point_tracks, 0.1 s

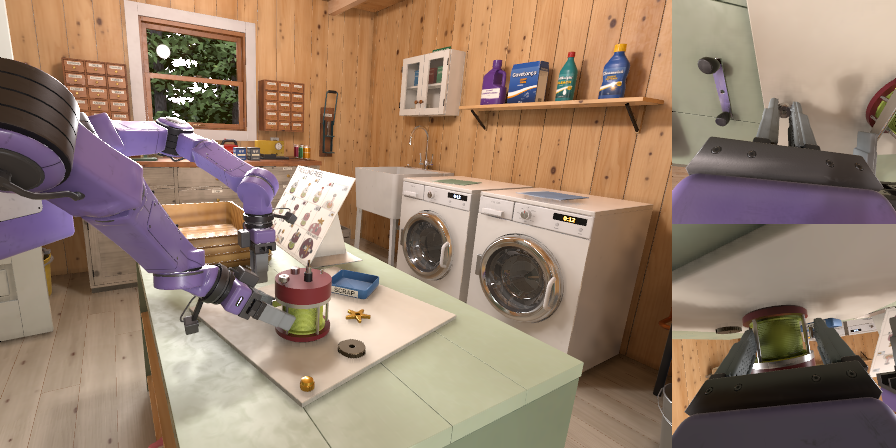R -115 171 741, 68 47 56, -53 -22 82, 80. L -183 123 906, -3 97 23, 50 22 -84, 18. Base. Camera 394, 4 -97 -23
0: (223.9, 287.5, 0.673)
1: (286.8, 321.6, 0.700)
2: (266.2, 300.8, 0.782)
10: (257.7, 225.9, 0.878)
11: (261.0, 277.5, 0.890)
12: (255.8, 272.2, 0.922)
base: (0.000, 0.000, 0.000)

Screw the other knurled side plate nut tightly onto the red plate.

0: (224.0, 287.5, 0.673)
1: (285.7, 320.6, 0.704)
2: (267.2, 301.8, 0.778)
10: (270.9, 208.2, 0.838)
11: (274.1, 260.9, 0.860)
12: (267.4, 259.0, 0.871)
